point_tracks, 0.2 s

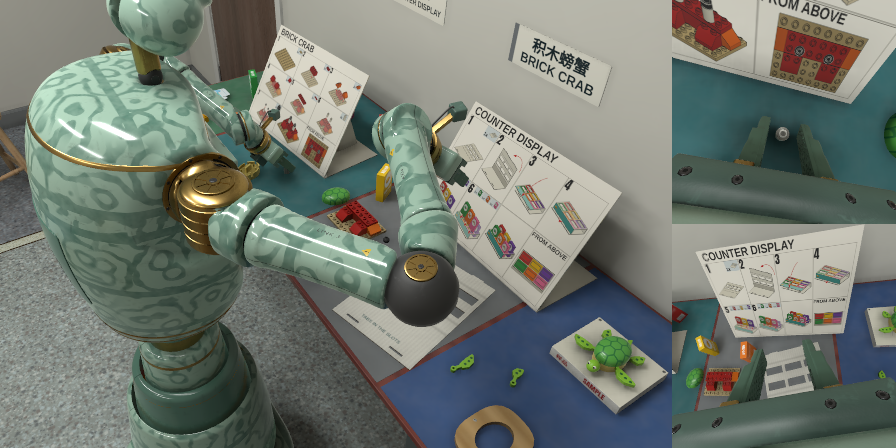R 211 -94 1064, 52 23 82, 67 49 -56, 44. L -139 -167 1603, 47 35 81, 63 52 -58, 34. Base. Camera 956, 0 -75 -66
0: (423.5, 150.5, 0.965)
1: (436.0, 164.6, 1.082)
2: (463.2, 180.0, 1.045)
10: (260.5, 143.1, 1.505)
11: (290.8, 167.6, 1.587)
12: (279.6, 158.7, 1.619)
base: (0.000, 0.000, 0.000)

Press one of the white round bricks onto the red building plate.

0: (423.7, 150.7, 0.965)
1: (436.2, 164.8, 1.082)
2: (463.4, 180.1, 1.045)
10: (260.4, 144.9, 1.509)
11: (290.6, 169.2, 1.591)
12: (279.5, 160.2, 1.622)
